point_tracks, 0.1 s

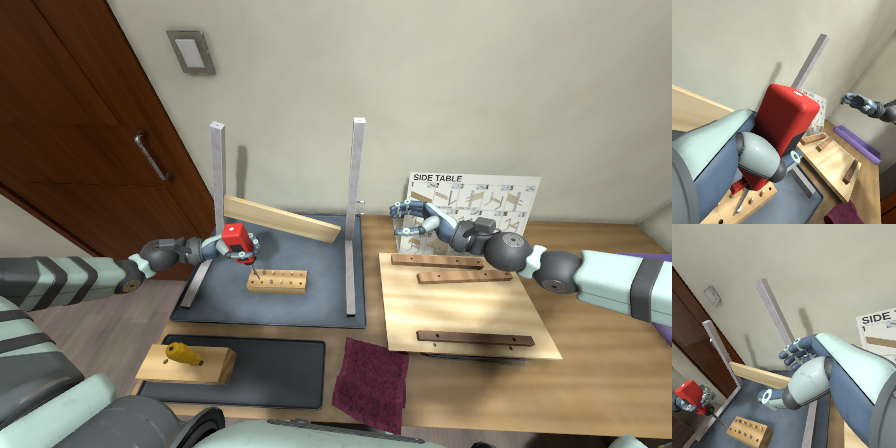R 133 -9 487, -97 14 19, 2 -76 65, 50, tips 13 8 104, 18 71 105, 4 71 105, -10 71 102. L -200 67 543, 91 40 -8, -36 69 -62, 7, tips 17 -27 100, 18 -50 103, 4 -45 101, -10 -53 100. Base. Head 6 48. Camera 698, 1 -66 -75
0: (455.4, 211.0, 0.464)
1: (398.7, 231.7, 0.465)
2: (393.7, 207.5, 0.510)
3: (0.013, 0.008, 0.104)
4: (0.018, 0.071, 0.105)
5: (0.004, 0.071, 0.105)
6: (-0.010, 0.071, 0.102)
10: (209.9, 230.3, 0.553)
11: (249.3, 254.9, 0.534)
12: (256.0, 246.2, 0.552)
13: (0.017, -0.027, 0.100)
14: (0.018, -0.050, 0.103)
15: (0.004, -0.045, 0.101)
16: (-0.010, -0.053, 0.100)
base: (0.000, 0.000, 0.000)
head: (0.097, 0.835)

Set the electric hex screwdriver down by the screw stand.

0: (455.6, 211.2, 0.465)
1: (399.0, 231.9, 0.465)
2: (393.9, 207.7, 0.511)
10: (211.3, 232.9, 0.560)
11: (251.2, 256.1, 0.545)
12: (256.0, 249.8, 0.557)
13: (0.023, -0.062, 0.083)
14: (0.015, -0.018, 0.086)
15: (0.004, -0.042, 0.100)
16: (-0.010, -0.048, 0.100)
